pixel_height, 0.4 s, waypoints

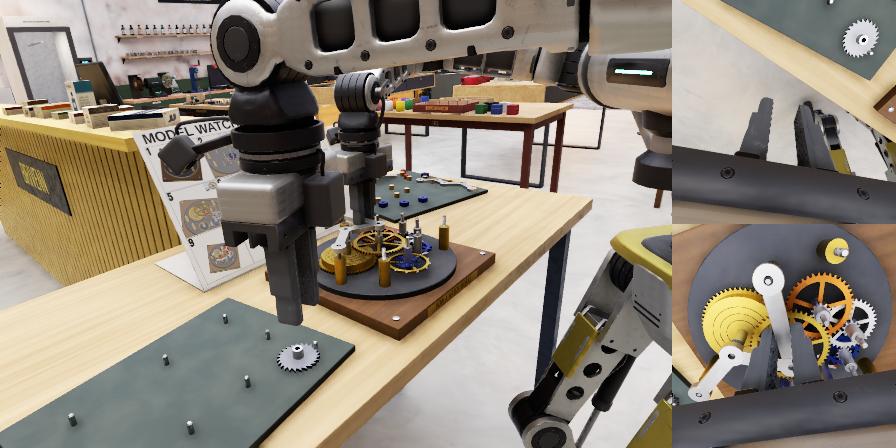R 29 265 724, 0 100 0, 73 0 69, 14. L -47 196 335, 0 100 0, 39 0 92, 22. Base. Camera 363, -3 36 93, 100 7 0

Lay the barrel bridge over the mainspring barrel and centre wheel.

R363222086500500500510 L298299167500500500500 B500500500
